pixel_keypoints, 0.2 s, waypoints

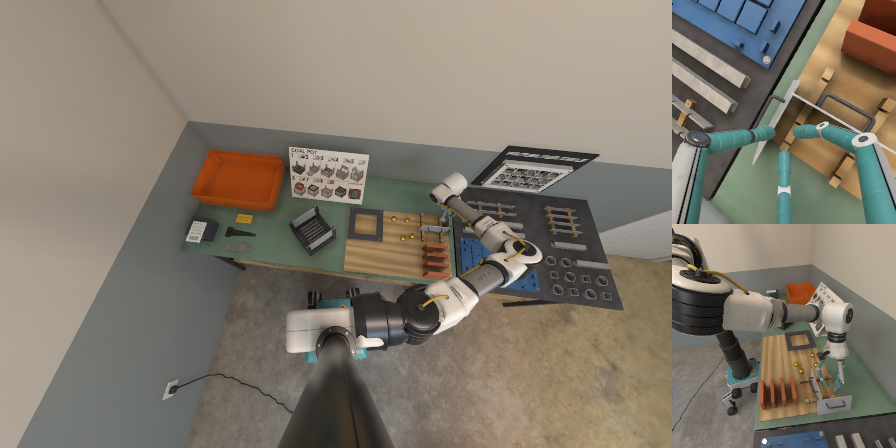R 580 -42 1168, 33 42 85, -94 2 35, 25, tips 0 -19 199, 17 9 199, -17 10 200. Base. Camera 1975, -1 -39 -92

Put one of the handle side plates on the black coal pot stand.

R614471510616487509607488509t500501500i500501501m500500500 B500500500
